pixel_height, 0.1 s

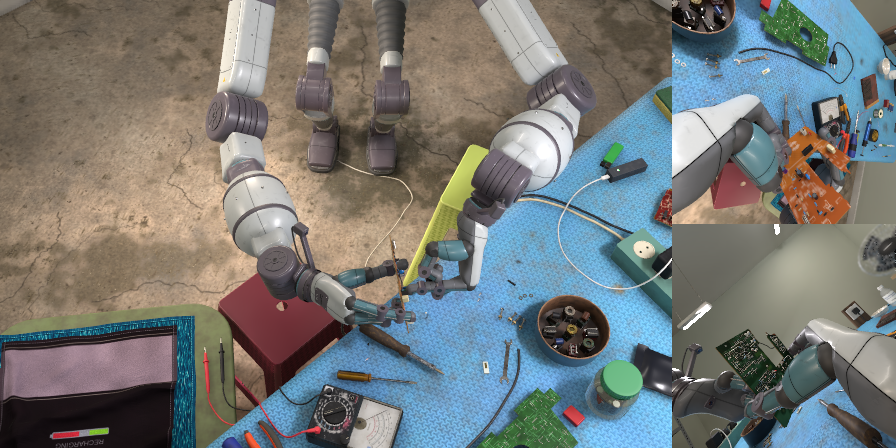R 122 1267 704, 100 2 1, 2 -44 -90, 70, tips 51 -8 152, 21 113 156, 7 53 137. L 146 1273 732, -90 32 -29, -42 -80 43, 0, tips 30 -54 100, 26 -58 153, 8 -54 93. Camera 1397, 0 83 56, 100 0 0

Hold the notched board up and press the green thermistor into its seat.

R408295134500500499485t500524503i502478501m500501504 L403288118500504504500t500499500i499494501m500500501
